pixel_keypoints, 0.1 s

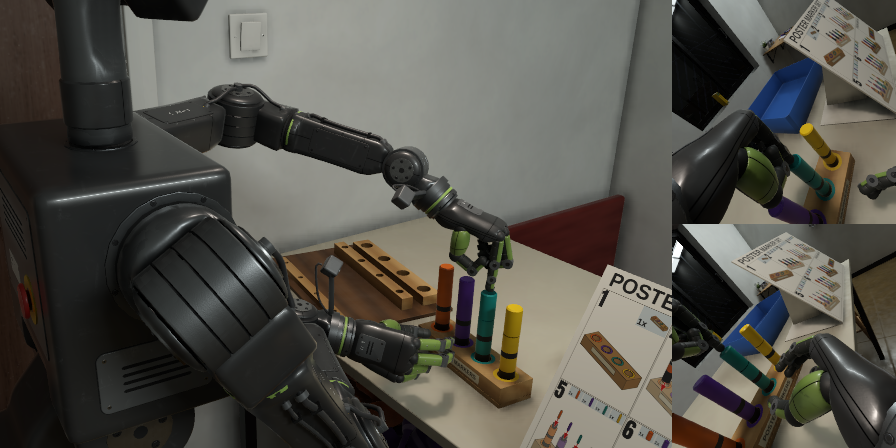R 153 180 1106, 76 6 64, 60 30 -74, 33, tips 15 23 124, 24 70 125, 6 71 125, -10 40 66, -22 39 59. L 238 92 1110, 19 96 20, -92 10 39, 0, tips 21 -44 80, 18 -48 125, 6 -43 74, -10 -41 66, -22 -39 60. Base. Camera 1405, 2 -93 -36

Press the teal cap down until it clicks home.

R541676500586662498608681501t500500500i500501500m500500500r500500499l500500500 L638491505643602505655600505t500500500i500500499m500500500r500501501l500501501 B500500500
